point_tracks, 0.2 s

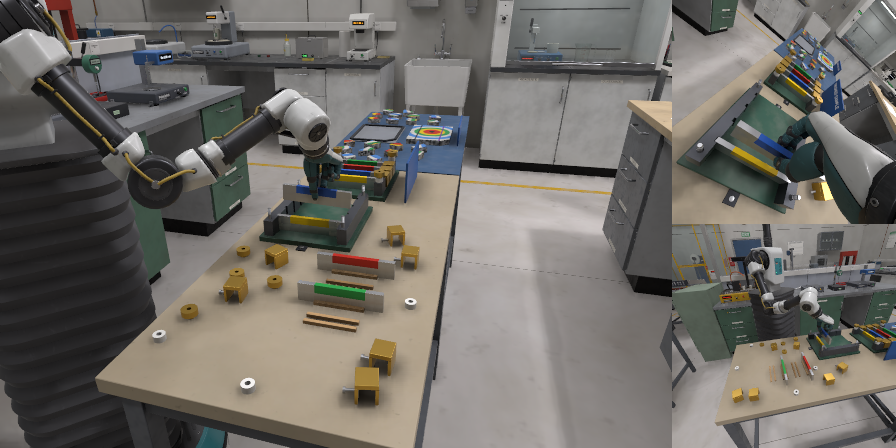R -46 -75 1117, -3 89 46, 28 -43 86, 5, tips 15 36 124, 23 56 126, 6 56 125, -10 42 56, -22 42 51. Base. Camera 1381, -1 -90 -43
0: (316.1, 142.6, 1.063)
1: (314.0, 193.5, 1.107)
2: (317.3, 189.6, 1.128)
3: (0.015, 0.036, 0.124)
4: (0.023, 0.056, 0.126)
5: (0.006, 0.056, 0.125)
6: (-0.010, 0.042, 0.056)
7: (-0.022, 0.042, 0.051)
base: (0.000, 0.000, 0.000)

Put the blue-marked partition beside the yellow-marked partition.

0: (314.9, 144.4, 1.103)
1: (313.2, 192.9, 1.150)
2: (315.8, 189.9, 1.167)
3: (0.017, 0.056, 0.116)
4: (0.021, 0.045, 0.122)
5: (0.006, 0.047, 0.121)
6: (-0.010, 0.042, 0.057)
7: (-0.021, 0.042, 0.050)
